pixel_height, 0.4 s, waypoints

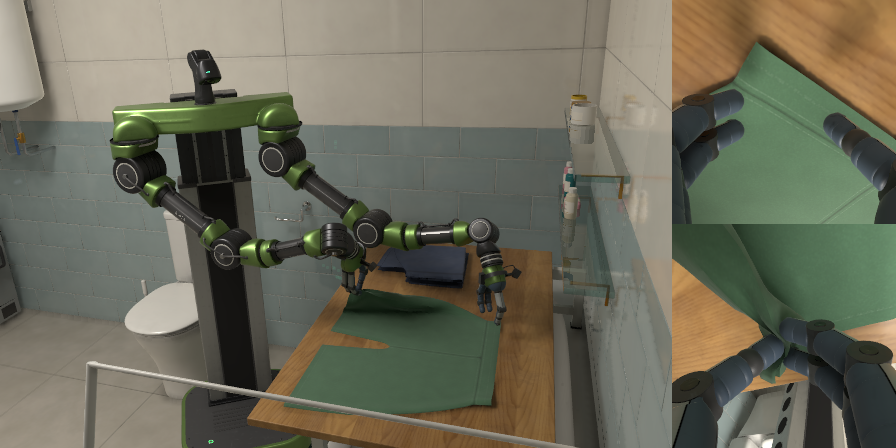R 21 808 1570, 6 98 20, -61 19 -77, 0, tips 0 -9 144, 12 6 146, -12 5 146. L 402 853 1465, 0 100 0, 20 0 -98, 55, tips 0 37 146, 12 -35 147, -12 -35 147. Base. Camera 909, -2 35 93, 100 5 0

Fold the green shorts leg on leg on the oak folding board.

R356288101t500525484i500479488m500480489 L490316043500500500501t500500500i500500500m500500500 B500500500
